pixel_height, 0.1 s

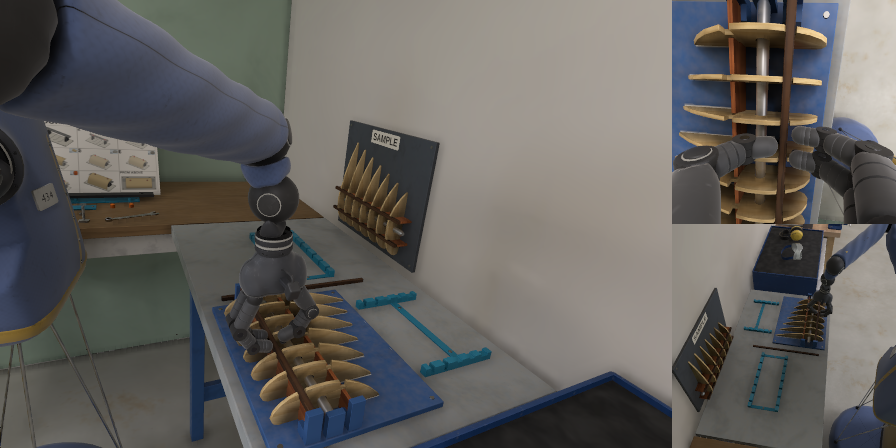R -59 434 608, 6 100 3, -89 7 -45, 14, tips 0 -19 159, 15 18 161, -15 17 160. Base. Camera 497, 4 32 95, 99 -11 0

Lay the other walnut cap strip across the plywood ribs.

R274329087500501500501t500499500i500500500m500500500 B500500500
